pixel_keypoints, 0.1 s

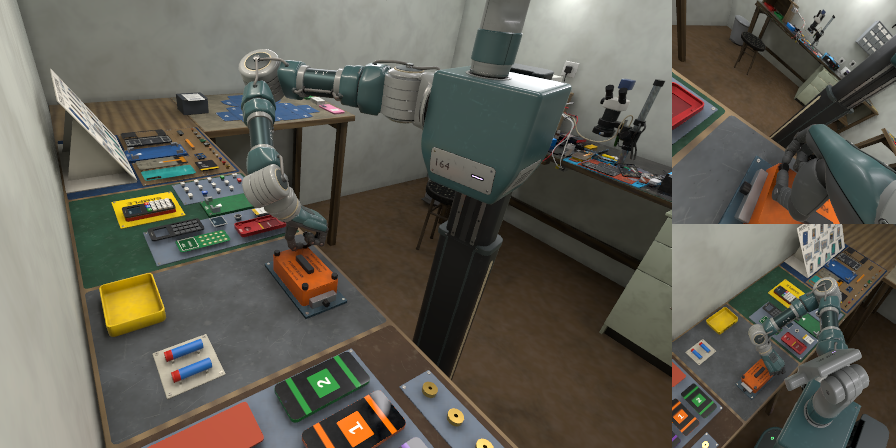R -73 60 941, -8 85 53, 83 -23 50, 2, tips 18 34 106, 19 58 108, 7 43 71, -10 40 63, -21 39 56. Base. Camera 591, 8 -85 -52

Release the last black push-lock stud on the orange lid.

R471468498466536500472533496t503527482i506473479m500500498r500500498l501500498 B500500500
